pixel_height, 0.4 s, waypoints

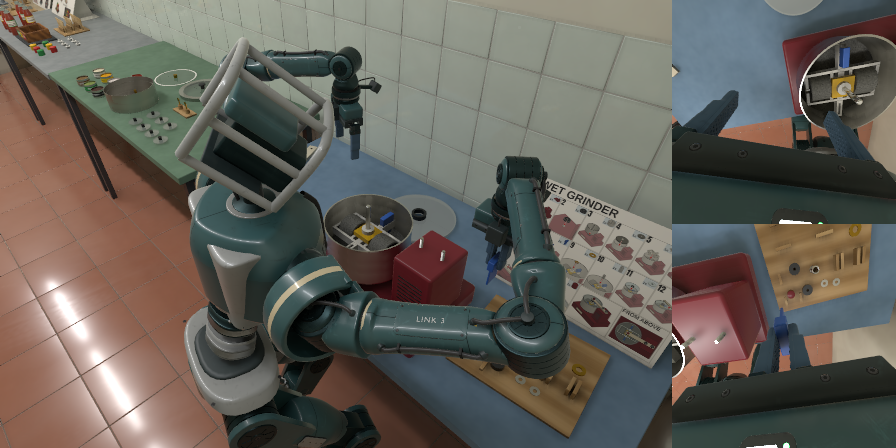R 297 653 641, 0 100 1, 72 0 -70, 13. L 7 599 1028, -1 100 0, 31 0 -95, 110. Base. Camera 952, -2 65 76, 100 4 0

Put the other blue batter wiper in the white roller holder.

R453229337500502501487 L346142353500500500500 B500500500
